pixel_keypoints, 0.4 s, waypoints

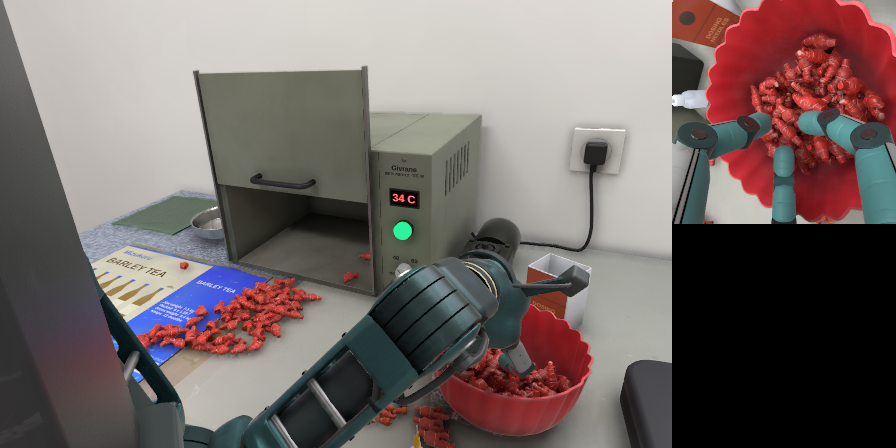R 185 143 548, 38 56 74, -44 81 -39, 27, tips 0 -21 153, 20 12 153, -19 11 153. Camera 441, -7 -92 -40

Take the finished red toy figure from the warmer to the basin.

R635538415660586435643658422t500493499i504503500m494503500
